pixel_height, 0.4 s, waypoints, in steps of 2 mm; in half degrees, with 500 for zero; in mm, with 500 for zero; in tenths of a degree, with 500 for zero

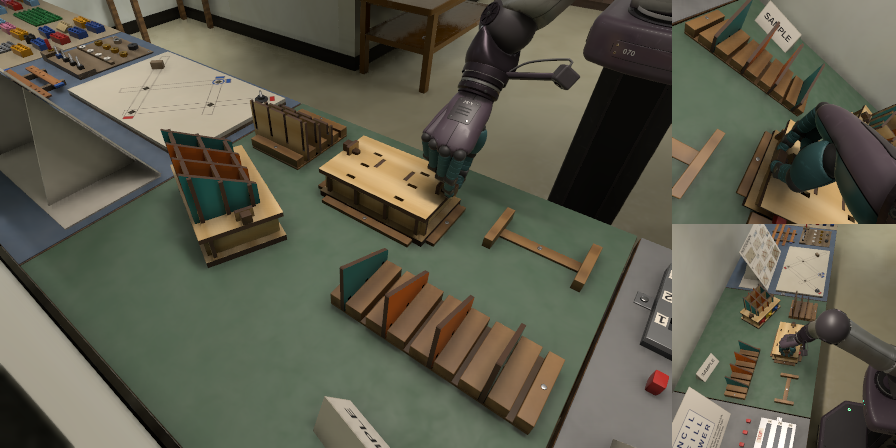R 174 420 519, -1 100 -2, -63 -2 -77, 3, tips 15 34 124, 16 59 126, 7 45 63, -10 43 56, -22 42 51. Base. Camera 1277, -2 69 72, 100 2 0

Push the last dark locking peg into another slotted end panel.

R448184429501500501497t502512497i502489497m500500500r500500500l500500500
